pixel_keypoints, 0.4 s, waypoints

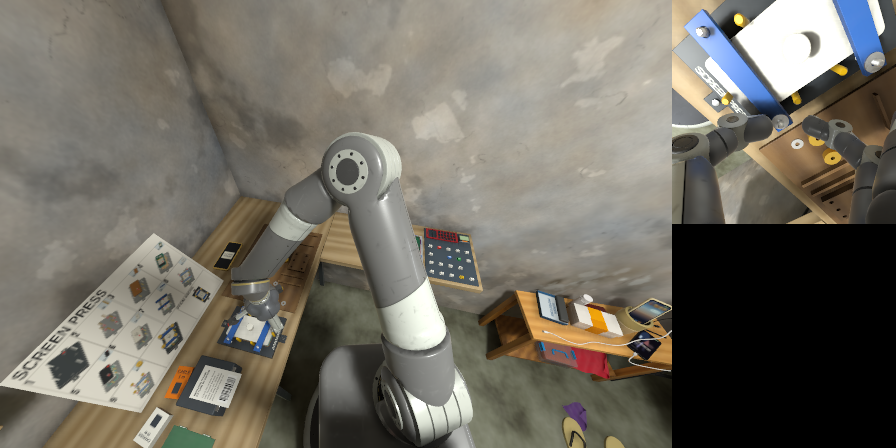R -227 312 771, -6 63 77, -63 -62 46, 29, tips 0 -23 162, 30 117 164, 0 29 169, -30 121 160. Base. Camera 831, 0 -67 -74

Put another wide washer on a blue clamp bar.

R427616503447666464422606539t500435516i500508493m500562509r500503497 B500500500
